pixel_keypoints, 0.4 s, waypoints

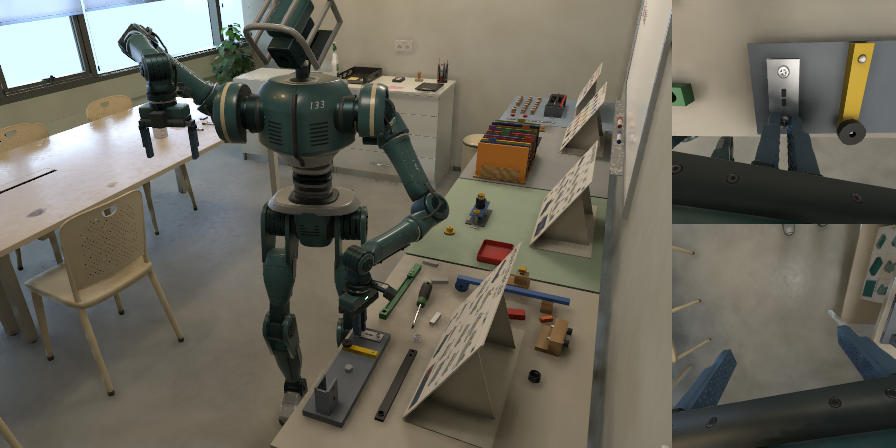R -406 -176 1320, 3 89 46, 98 5 -17, 110. L 61 272 1390, 4 88 46, -62 38 -68, 10. Base. Camera 925, -3 -89 -46

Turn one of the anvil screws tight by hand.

R328322499 L522598500519656506527654493 B500501500
